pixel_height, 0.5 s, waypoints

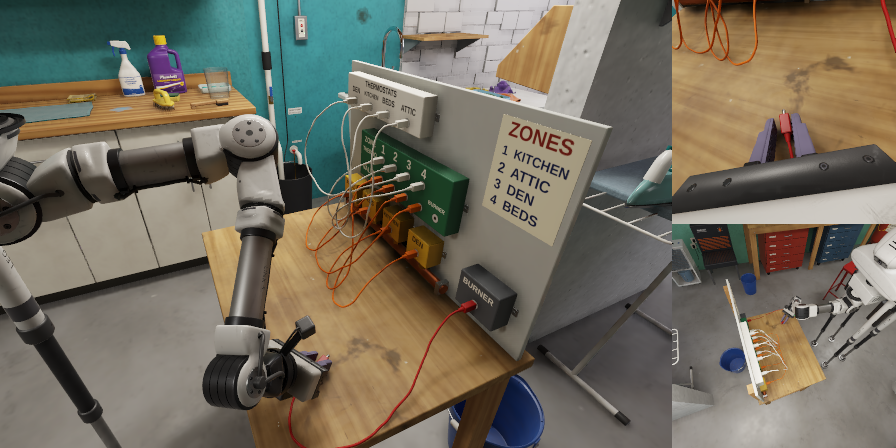R -34 567 440, 45 64 63, 81 0 -58, 22. Base. Camera 585, 0 52 85, 100 0 0

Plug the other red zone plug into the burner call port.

R317357027500500500478 B500500500
